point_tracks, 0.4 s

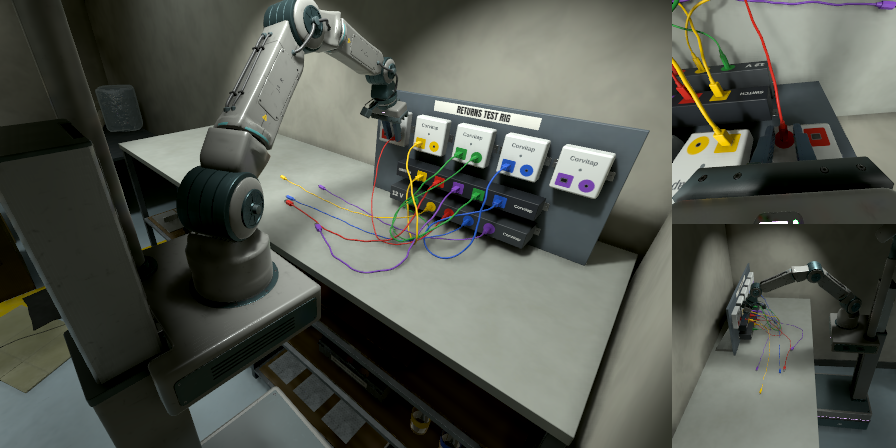R 188 -287 1125, 29 63 72, -72 -36 60, 26. Base. Camera 551, 2 -86 -51
0: (385.9, 102.5, 1.038)
1: (398.4, 136.5, 1.111)
2: (387.0, 133.6, 1.138)
base: (0.000, 0.000, 0.000)

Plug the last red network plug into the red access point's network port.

0: (375.0, 98.7, 1.016)
1: (386.9, 132.9, 1.095)
2: (374.4, 130.5, 1.118)
